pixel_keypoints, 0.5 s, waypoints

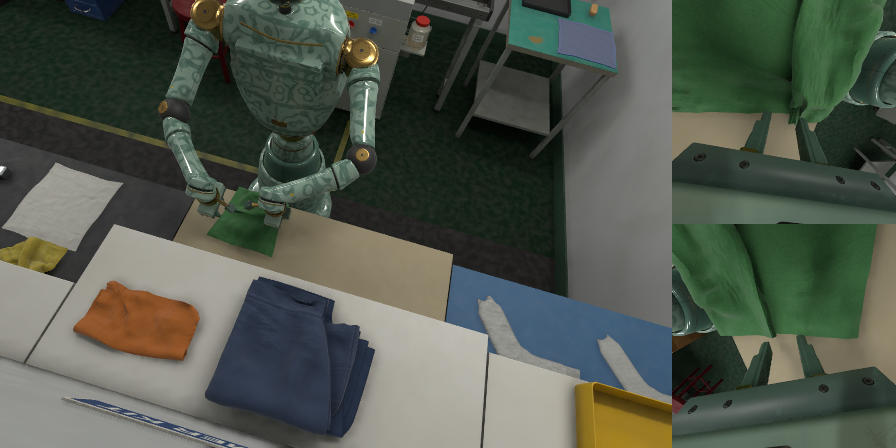R -405 -54 1287, -4 27 96, -27 92 -27, 35. L -197 -20 1294, -4 26 96, 28 -92 26, 35. Base. Camera 1198, 10 -45 -89

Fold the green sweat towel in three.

R368464469379478471372502459 L433491460439500463432526452 B500500500
